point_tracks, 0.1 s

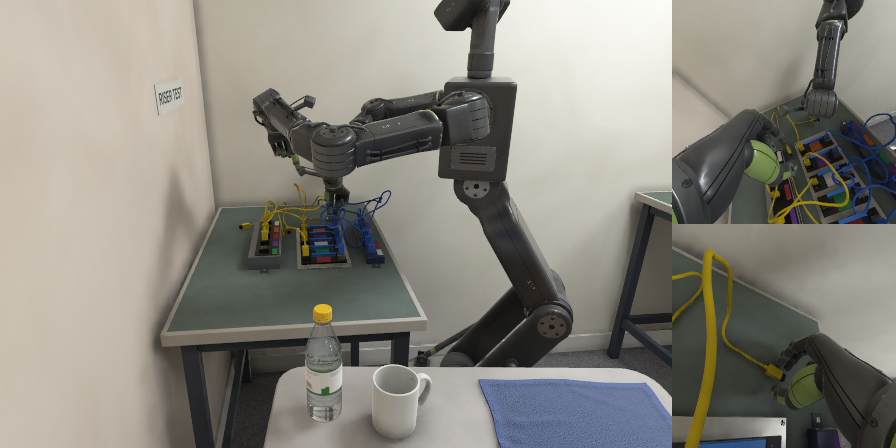R -14 -32 1577, -4 94 35, 23 -33 91, 30, tips 15 24 124, 24 69 125, 6 70 125, -10 40 66, -21 39 59. L -112 -173 1300, 28 87 41, 13 39 -91, 15, tips 15 -25 124, 15 -68 126, 7 -43 74, -10 -40 66, -21 -39 60. Base. Camera 553, -1 -94 -35
0: (332.1, 180.5, 1.535)
1: (329.2, 216.0, 1.554)
2: (332.6, 211.5, 1.600)
3: (0.015, 0.024, 0.124)
4: (0.024, 0.069, 0.125)
5: (0.006, 0.070, 0.125)
6: (-0.010, 0.040, 0.066)
7: (-0.021, 0.039, 0.059)
10: (282.3, 122.9, 1.251)
11: (296.4, 164.5, 1.284)
12: (295.7, 161.2, 1.316)
13: (0.015, -0.025, 0.124)
14: (0.015, -0.068, 0.126)
15: (0.007, -0.043, 0.074)
16: (-0.010, -0.040, 0.066)
17: (-0.021, -0.039, 0.060)
base: (0.000, 0.000, 0.000)

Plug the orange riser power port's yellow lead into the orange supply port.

0: (332.0, 183.6, 1.539)
1: (329.0, 219.1, 1.558)
2: (332.4, 214.5, 1.604)
10: (282.2, 123.0, 1.250)
11: (296.4, 164.6, 1.284)
12: (295.7, 161.3, 1.316)
17: (-0.021, -0.039, 0.059)
